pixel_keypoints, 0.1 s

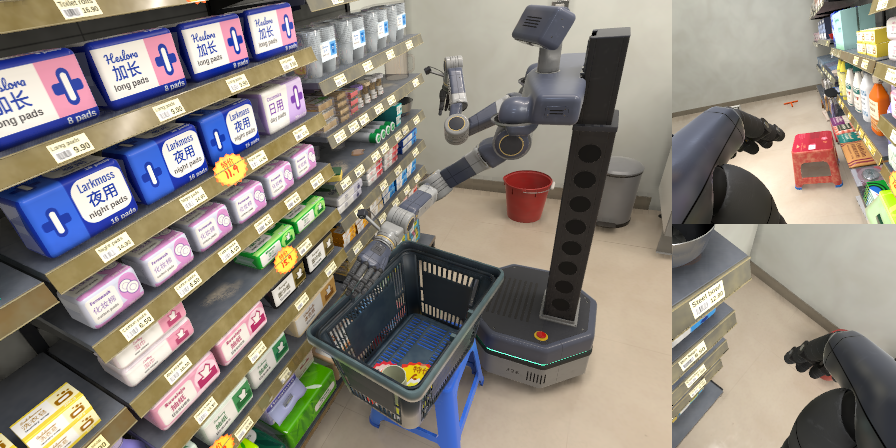R 480 -514 1822, -9 87 49, 35 -43 83, 96, tips 15 -12 123, 21 106 124, 4 106 125, -13 107 122, -28 104 102. L 42 164 1107, -48 85 20, 28 -7 96, 96, tips 15 12 123, 21 -104 125, 4 -106 125, -12 -107 122, -28 -104 102. Camera 1508, -14 -85 -51

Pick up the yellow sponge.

R610288500 L532517503516569498501572502t500500501i500498500m500500500r500501500l500500500
